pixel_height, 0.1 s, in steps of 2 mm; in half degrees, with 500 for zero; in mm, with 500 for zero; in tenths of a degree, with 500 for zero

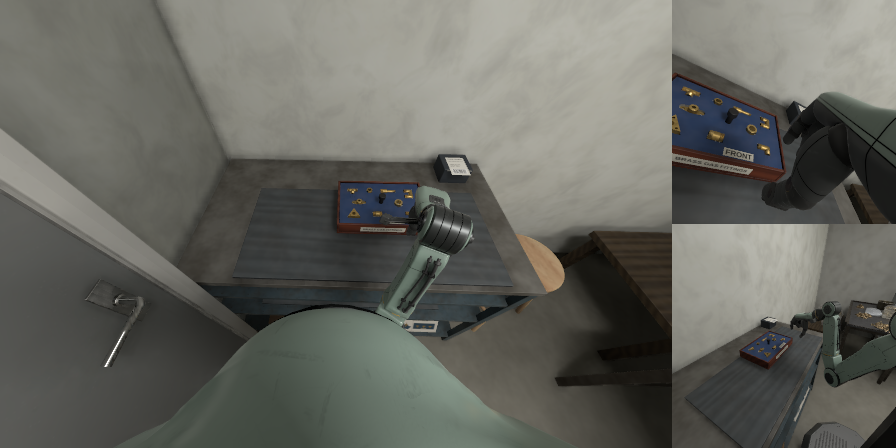R 223 499 400, 5 96 26, 37 -26 89, 42, tips 19 14 149, 19 98 150, 8 52 89, -14 48 80. Base. Camera 1486, 0 80 60, 100 0 0

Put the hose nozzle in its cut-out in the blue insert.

R416219495500499499501t500500500i500500500m500500500r500500499 B500500500
